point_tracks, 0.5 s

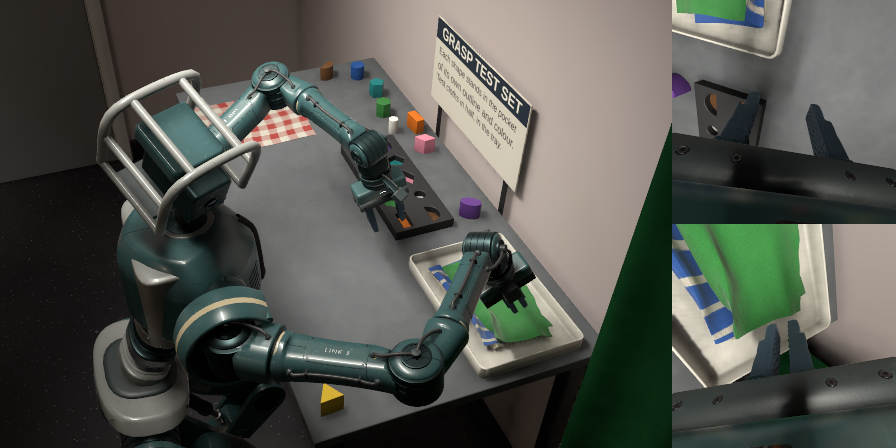R 363 160 1553, 46 55 70, 83 -55 -11, 11. L 113 -9 1701, 23 68 70, -91 40 -9, 53. Base. Camera 1247, 0 -75 -66
0: (497.6, 272.3, 1.470)
1: (509.7, 307.0, 1.555)
2: (522.9, 298.6, 1.551)
10: (376.3, 179.5, 1.617)
11: (371.6, 225.5, 1.697)
12: (401.7, 212.3, 1.704)
base: (0.000, 0.000, 0.000)

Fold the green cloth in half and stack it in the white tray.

0: (517.0, 272.5, 1.483)
1: (529.8, 305.8, 1.568)
2: (541.5, 298.2, 1.565)
10: (339.3, 160.9, 1.643)
11: (328.2, 208.2, 1.718)
12: (360.4, 198.0, 1.732)
